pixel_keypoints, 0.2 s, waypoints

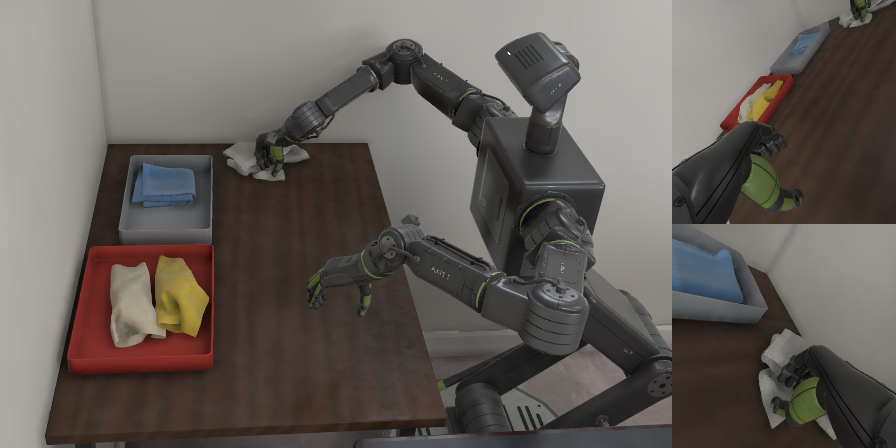R -168 -140 2175, -9 78 62, -73 -48 49, 22, tips 15 29 124, 21 66 125, 4 66 125, -13 65 122, -28 67 109. L 11 149 1621, -7 79 61, 90 31 -30, 64, tips 15 -7 124, 21 -86 125, 4 -86 125, -13 -87 121, -28 -89 109. Base. Camera 1935, 6 -83 -56

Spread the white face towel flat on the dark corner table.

R435357501438422502428413500t500503500i500497500m500495500r500497500l500497500 L509543500524627501486607499t500500500i500500500m500500500r500500500l500500500 B500500500
